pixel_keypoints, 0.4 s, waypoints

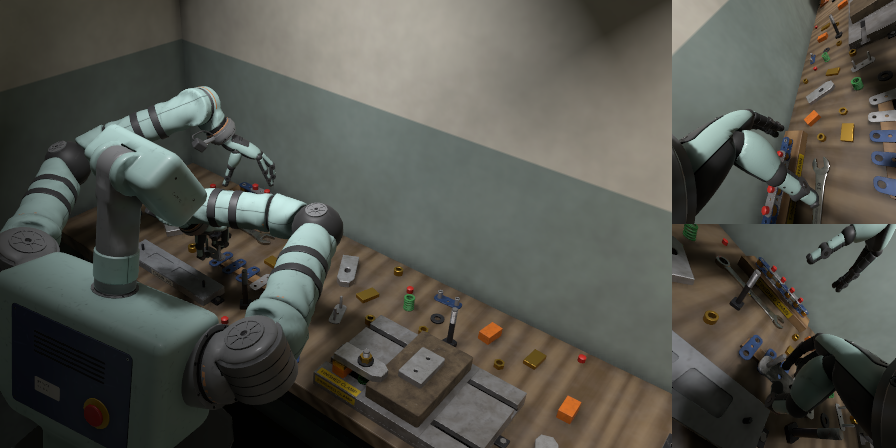R -256 65 1466, -3 84 54, 66 -39 64, 11, tips 14 22 91, 15 54 92, 5 37 54. L -194 -93 1534, -4 84 54, -99 4 -13, 81, tips 13 10 103, 18 -89 104, 3 -90 105. Base. Camera 942, 4 -84 -55

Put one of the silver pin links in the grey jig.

R344497513345570515352564510t500503499i501496498m500500500 L410362500389437500435435500 B499500500
